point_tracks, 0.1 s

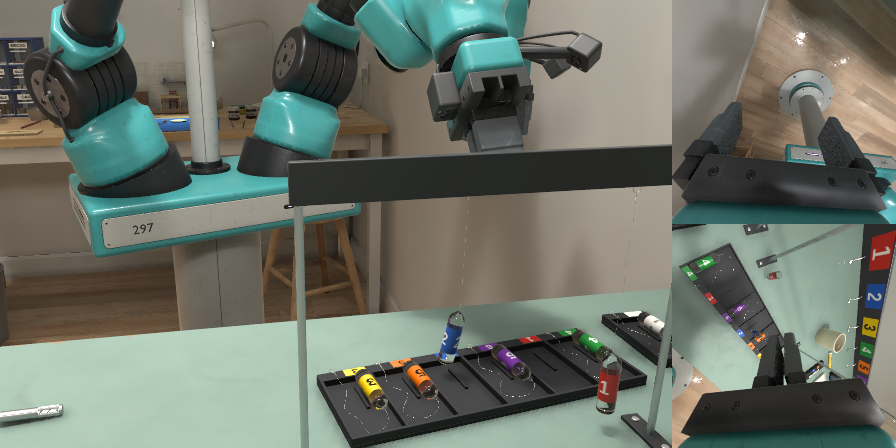R 149 -53 558, 15 94 -31, 3 -32 -95, 6. L 228 -141 911, 1 95 31, -88 15 -45, 94. Camera 329, -1 -95 -31
0: (470.8, 50.6, 0.595)
1: (495.7, 169.9, 0.570)
2: (503.9, 158.1, 0.545)
10: (495.3, 42.7, 0.875)
11: (458.8, 130.7, 0.886)
12: (518.2, 124.3, 0.937)

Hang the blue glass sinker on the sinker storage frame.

0: (472.3, 46.6, 0.594)
1: (509.0, 157.7, 0.554)
2: (508.4, 142.6, 0.530)
10: (495.2, 42.6, 0.874)
11: (458.8, 130.6, 0.886)
12: (518.2, 124.3, 0.937)
